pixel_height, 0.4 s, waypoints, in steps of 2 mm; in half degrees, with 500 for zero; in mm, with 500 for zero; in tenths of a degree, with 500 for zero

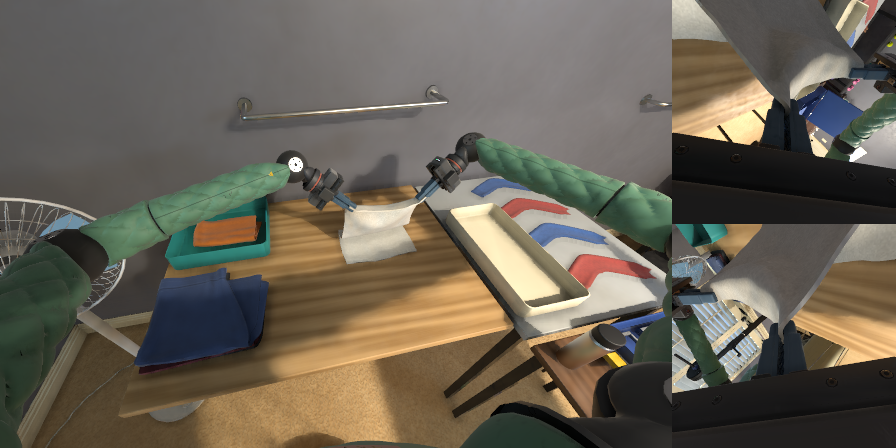R 267 487 633, -69 61 -39, 66 75 1, 3. L 45 486 587, 79 60 -8, 60 -76 25, 3. Base. Camera 1494, 0 69 72, 100 0 0

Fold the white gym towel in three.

R423210489500500500501 L353220490 B500501500
